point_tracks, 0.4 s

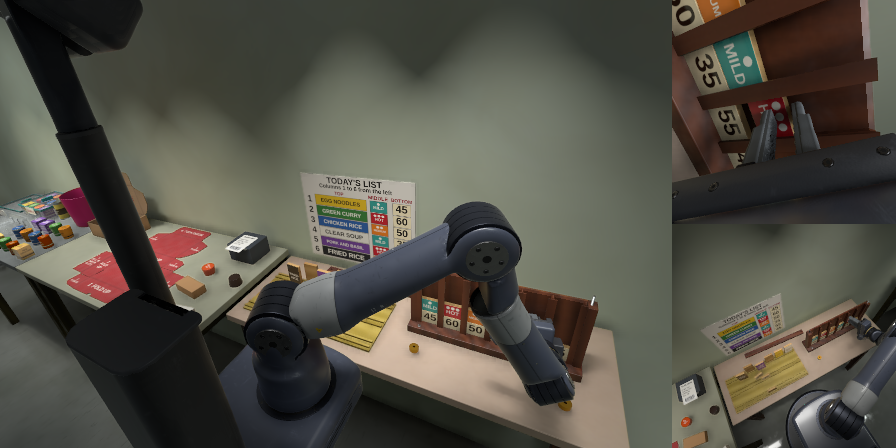R 470 239 840, 38 -22 90, -2 -97 -23, 20. Base. Camera 764, -11 -88 -46
0: (538.1, 350.0, 0.732)
1: (530.0, 330.1, 0.845)
2: (531.8, 315.2, 0.836)
base: (0.000, 0.000, 0.000)

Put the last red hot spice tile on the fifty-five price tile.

0: (536.7, 353.1, 0.744)
1: (528.6, 332.8, 0.857)
2: (530.4, 318.1, 0.848)
